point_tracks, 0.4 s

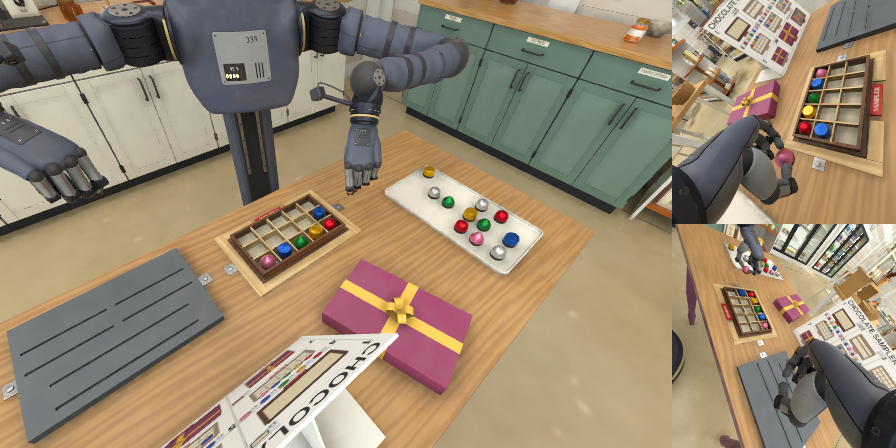R -386 -42 482, -4 69 72, 98 17 -10, 0, tips 17 35 107, 18 58 108, 7 43 74, -10 40 66, -21 39 60. L 34 -84 709, -4 69 72, 7 -72 69, 13, tips 17 -27 107, 18 -66 108, 7 -44 67, -10 -41 60, -22 -40 55. Base. Camera 515, 4 -69 -72
0: (32.4, 123.9, 0.395)
1: (77.2, 194.9, 0.483)
2: (89.3, 196.9, 0.481)
3: (0.017, 0.035, 0.107)
4: (0.018, 0.058, 0.108)
5: (0.007, 0.043, 0.074)
6: (-0.010, 0.040, 0.066)
7: (-0.021, 0.039, 0.060)
10: (354.8, 139.1, 0.622)
11: (350.3, 181.4, 0.720)
12: (349.8, 190.7, 0.697)
13: (0.017, -0.027, 0.107)
14: (0.018, -0.066, 0.108)
15: (0.007, -0.044, 0.067)
16: (-0.010, -0.041, 0.060)
17: (-0.022, -0.040, 0.055)
base: (0.000, 0.000, 0.000)

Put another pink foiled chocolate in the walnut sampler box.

0: (32.3, 124.0, 0.396)
1: (77.1, 194.8, 0.483)
2: (89.4, 197.0, 0.481)
5: (0.006, 0.044, 0.074)
6: (-0.010, 0.040, 0.065)
7: (-0.022, 0.040, 0.059)
10: (311.2, 155.4, 0.594)
11: (312.6, 197.7, 0.691)
12: (310.9, 206.9, 0.671)
13: (0.017, -0.028, 0.105)
14: (0.018, -0.062, 0.106)
17: (-0.021, -0.040, 0.055)
